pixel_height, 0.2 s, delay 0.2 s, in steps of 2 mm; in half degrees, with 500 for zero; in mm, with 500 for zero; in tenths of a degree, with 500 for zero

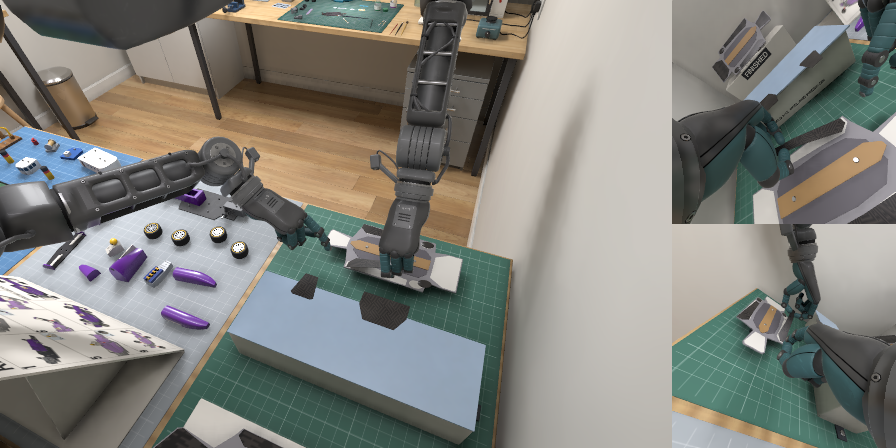R -89 569 463, 17 98 -8, 87 -19 -46, 0, tips 33 78 95, 28 109 121, 6 40 64, -10 38 58. L 99 556 393, 11 99 -9, 40 4 92, 1, tips 18 -35 106, 19 -59 108, 6 -44 69, -10 -42 61. Base. Camera 1470, -2 74 67, 100 2 0

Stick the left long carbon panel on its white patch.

Rt500500500i500500500m500500500r500500500 L394271450500500499499t500498499i501503499m500500499r500500500 B500500500
